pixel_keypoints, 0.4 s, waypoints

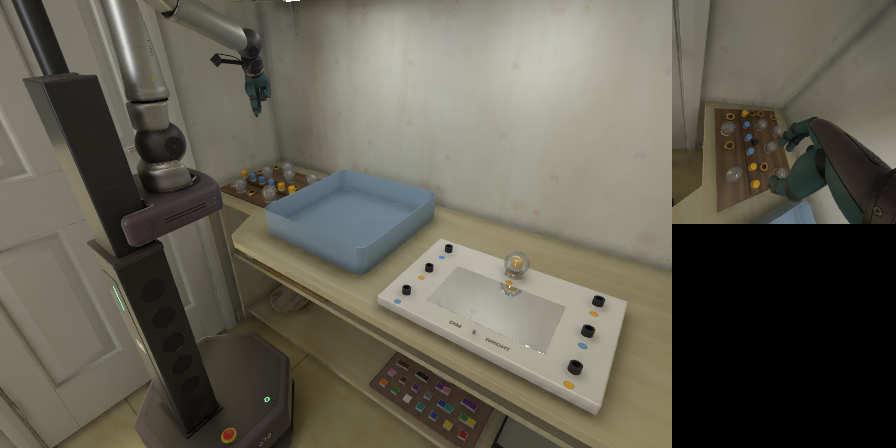R -269 -384 1216, 6 87 49, -16 -48 86, 45, tips 15 17 124, 24 77 125, 6 77 125, -10 40 66, -21 39 60. Base. Camera 606, -5 -87 -49

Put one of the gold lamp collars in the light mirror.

R387277592398331591390327585t500500500i500500500m500500500r500500500l500500500 B500500500
